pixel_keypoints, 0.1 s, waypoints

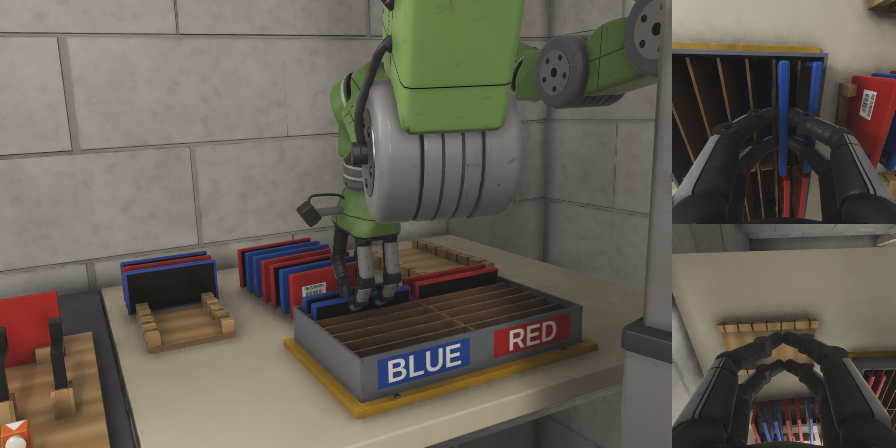R 248 -84 1108, 4 98 19, 42 16 -89, 0, tips 18 -7 146, 18 6 146, -18 7 146, -18 -6 146. L 35 94 769, -2 95 32, -41 -30 86, 4, tips 19 9 146, 18 -11 146, -18 -11 146, -18 10 146. Base. Camera 317, -4 -98 -20

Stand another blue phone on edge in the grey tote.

R629336500626431500633433500t500504500i500497499m500497498r500504499 L529474501523600497529609502t500497498i500504498m500503499r500497499 B500500500
